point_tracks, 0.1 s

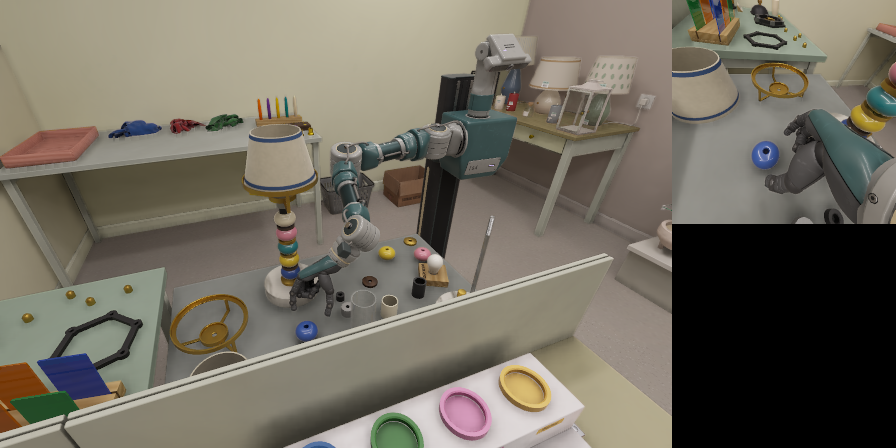R -62 207 804, -8 99 10, -97 -10 20, 48, tips 15 4 124, 15 89 125, 6 44 74, -9 40 66, -21 39 60. Base. Camera 659, -1 -86 -52
0: (313.3, 259.3, 0.793)
1: (323.0, 309.4, 0.798)
2: (296.6, 305.2, 0.811)
3: (0.015, 0.004, 0.124)
4: (0.015, 0.089, 0.125)
5: (0.006, 0.044, 0.074)
6: (-0.009, 0.040, 0.066)
7: (-0.021, 0.039, 0.060)
base: (0.000, 0.000, 0.000)

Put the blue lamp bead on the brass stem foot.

0: (312.4, 263.7, 0.791)
1: (321.0, 314.1, 0.796)
2: (294.8, 309.2, 0.811)
6: (-0.010, 0.040, 0.065)
7: (-0.021, 0.039, 0.059)
